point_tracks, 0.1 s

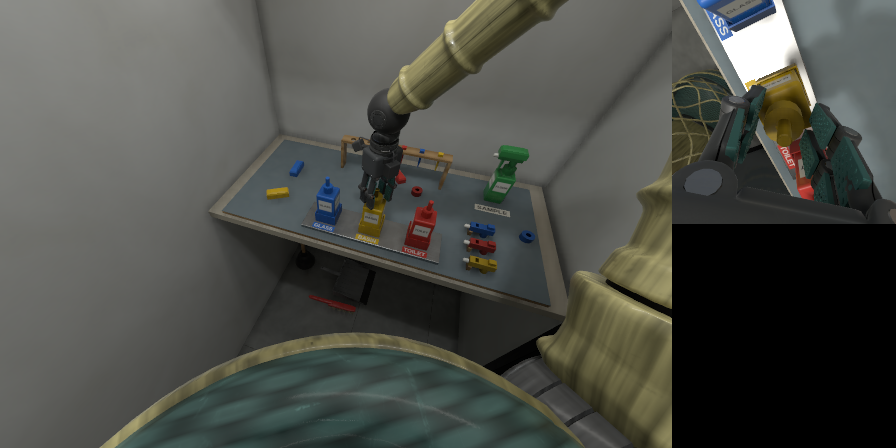R 109 -77 704, 1 65 76, 86 -40 33, 47. Camera 643, 0 -65 -76
0: (380.8, 156.9, 0.613)
1: (365.0, 198.9, 0.692)
2: (385.0, 190.0, 0.715)

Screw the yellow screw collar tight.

0: (380.5, 157.0, 0.613)
1: (370.2, 199.1, 0.692)
2: (379.5, 189.8, 0.716)
